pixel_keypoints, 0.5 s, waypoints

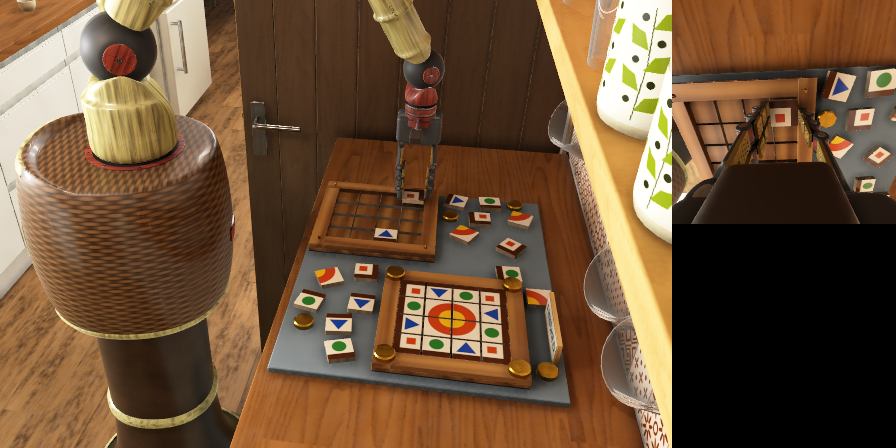R 174 -80 1524, 0 83 55, 99 9 -13, 45. Base. Camera 843, 0 -83 -55

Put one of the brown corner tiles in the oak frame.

R582379504564448504590452504 B500500500
